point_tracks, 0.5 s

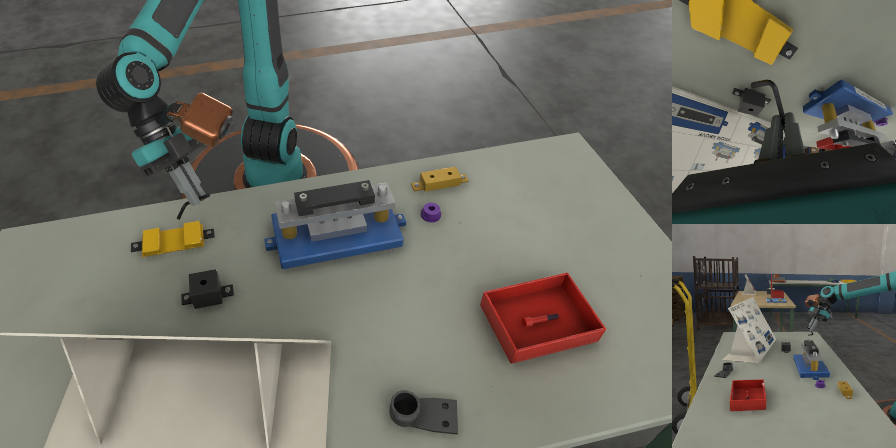R -255 -50 985, 44 85 30, 58 -52 62, 5. Base. Camera 810, -3 -67 -74
0: (160.2, 136.4, 0.948)
1: (190.1, 198.9, 0.977)
2: (200.5, 192.0, 0.993)
base: (0.000, 0.000, 0.000)

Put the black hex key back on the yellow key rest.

0: (150.2, 142.3, 0.979)
1: (173.3, 204.7, 1.008)
2: (179.1, 200.8, 1.026)
